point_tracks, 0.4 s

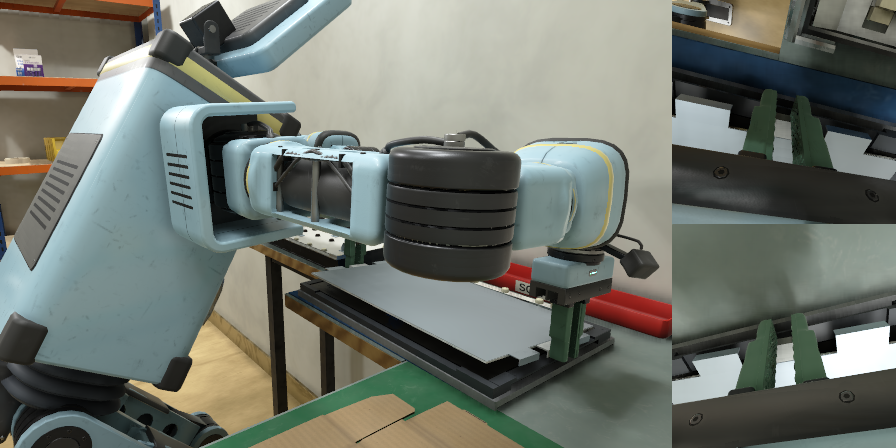R 296 161 604, -4 99 15, -82 5 -56, 14. L 39 81 984, -5 98 19, 82 -7 57, 14. Base. Camera 332, -2 -98 -22
0: (573.8, 257.0, 0.586)
1: (570.5, 345.0, 0.613)
2: (556.0, 350.4, 0.594)
10: (356.8, 205.4, 0.962)
11: (359.8, 260.6, 0.994)
12: (347.0, 262.5, 0.974)
base: (0.000, 0.000, 0.000)

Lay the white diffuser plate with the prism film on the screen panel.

0: (580.1, 257.7, 0.580)
1: (574.7, 345.6, 0.609)
2: (560.6, 351.4, 0.590)
10: (354.4, 204.1, 0.967)
11: (358.2, 259.3, 0.997)
12: (345.4, 261.2, 0.978)
